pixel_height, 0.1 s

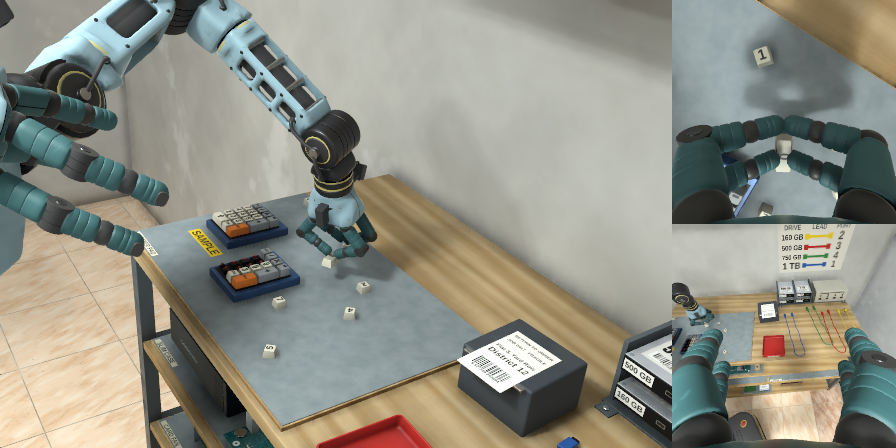R -145 241 504, 78 48 41, 46 1 -89, 112, tips 19 -66 131, 19 66 131, -19 66 131, -19 -66 131. L 38 659 1122, 11 98 19, 87 0 -50, 0, tips 19 7 108, 19 -7 108, -19 -11 109, -19 11 108. Base. Camera 705, 2 48 88, 100 -5 0

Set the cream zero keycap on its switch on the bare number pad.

R110174464 L322248053499481501500t500500500i500502499m500502499r500498498 B500500500
